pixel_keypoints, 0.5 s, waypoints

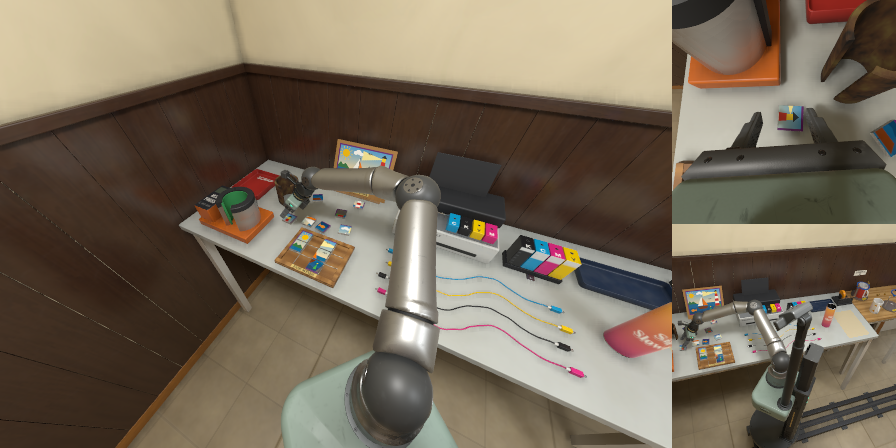R -196 -59 917, -53 42 73, 39 -65 65, 63. Base. Head -21 45. Camera 678, 0 -71 -71

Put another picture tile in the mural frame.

R462458516445487523458469518 B500500500
